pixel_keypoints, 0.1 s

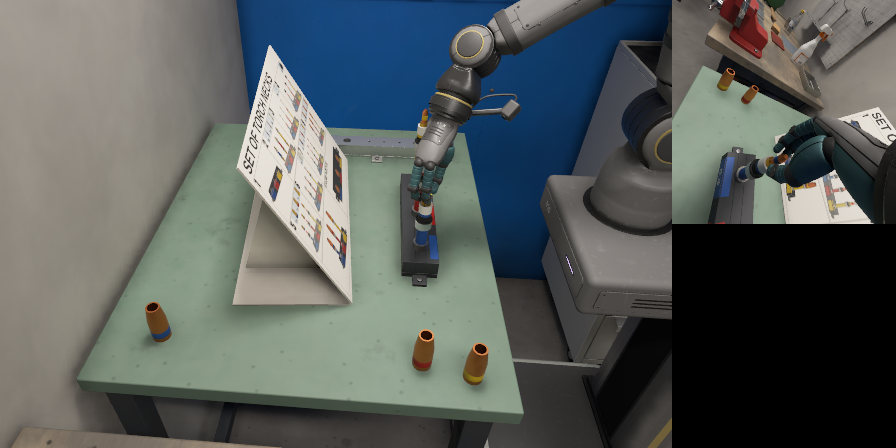R 146 -50 801, 1 76 65, -65 50 -58, 15, tips 13 25 105, 20 53 105, 5 53 105. Base. Camera 627, 0 -77 -64

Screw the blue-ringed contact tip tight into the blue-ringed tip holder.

R601349501590439506591462494t500500500i500500500m500500500 B500500500
